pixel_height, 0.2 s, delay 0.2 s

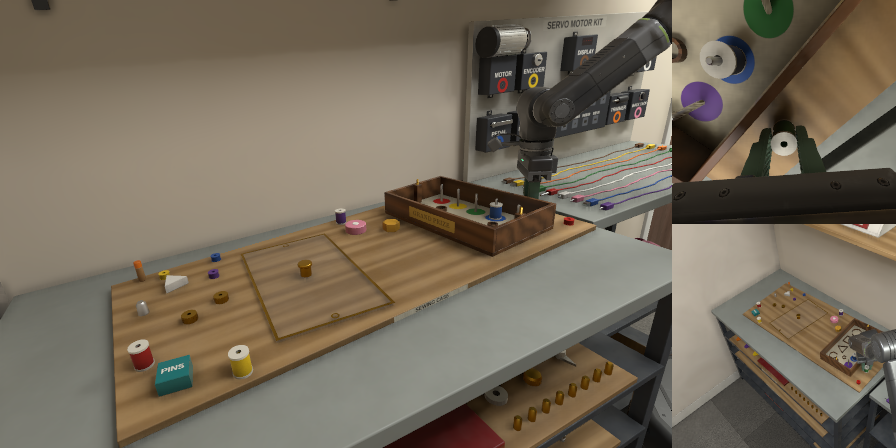R 429 341 863, 0 100 0, 20 0 98, 26. Base. Camera 381, -3 38 93, 100 9 0

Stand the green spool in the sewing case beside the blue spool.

R529185083500500500496
